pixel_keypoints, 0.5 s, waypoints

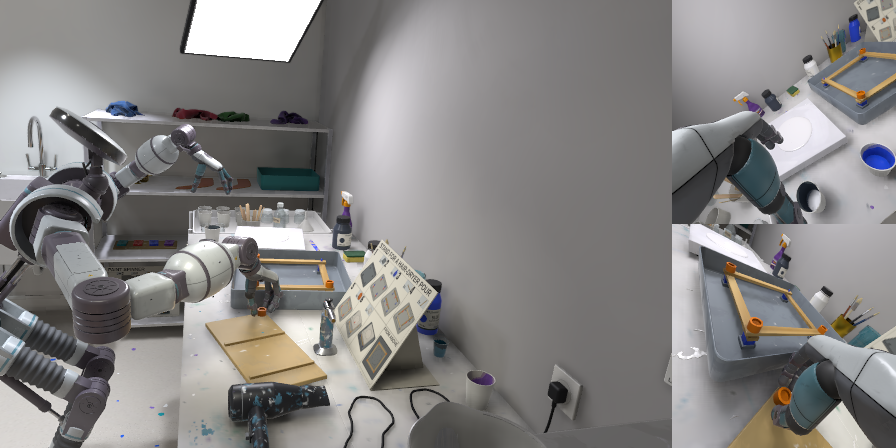R -236 264 1657, -8 96 27, 63 -17 76, 34, tips 22 30 153, 30 85 155, 6 85 154. L -536 -146 2245, -7 96 28, -99 -4 -13, 119, tips 21 14 152, 30 -130 154, 6 -130 154. Base. Camera 1560, 8 -96 -27

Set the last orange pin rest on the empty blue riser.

R426570500420626503430620497t500505500i500490499m500492500 L375406500 B500500500
